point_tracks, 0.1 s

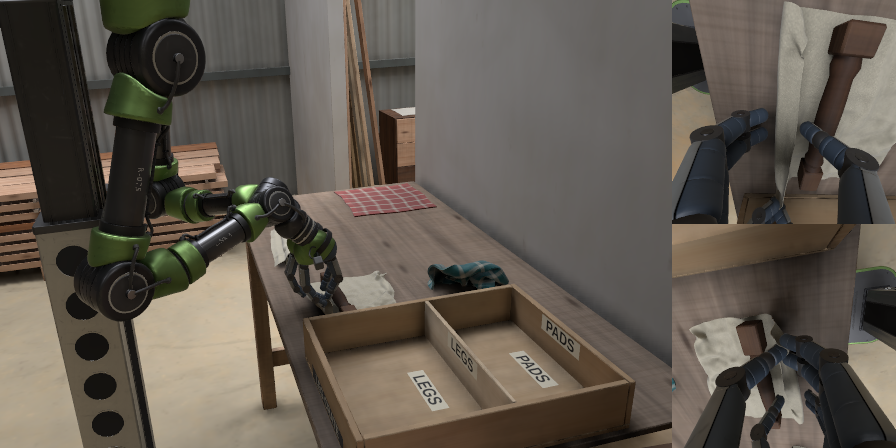R -26 156 1327, 16 92 36, -96 22 -15, 0, tips 0 -5 146, 12 4 148, -12 4 148. L -55 147 1446, 11 96 26, 96 -17 22, 35, tips 0 26 146, 12 -26 147, -12 -25 146. Base. Camera 685, -4 -94 -35
0: (313.3, 245.1, 1.284)
1: (327.3, 294.7, 1.329)
2: (318.3, 297.0, 1.325)
3: (0.000, -0.005, 0.146)
4: (0.012, 0.004, 0.148)
5: (-0.012, 0.004, 0.148)
10: (305.1, 237.1, 1.414)
11: (322.8, 283.8, 1.451)
12: (300.1, 288.3, 1.440)
13: (0.000, 0.026, 0.146)
14: (0.012, -0.026, 0.147)
15: (-0.012, -0.025, 0.146)
base: (0.000, 0.000, 0.000)

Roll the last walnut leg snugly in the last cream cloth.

0: (313.3, 245.0, 1.284)
1: (327.2, 294.7, 1.329)
2: (318.2, 296.9, 1.326)
3: (0.000, 0.008, 0.140)
4: (0.012, -0.007, 0.143)
5: (-0.012, -0.007, 0.143)
10: (305.7, 239.9, 1.415)
11: (323.5, 286.6, 1.452)
12: (300.9, 291.2, 1.440)
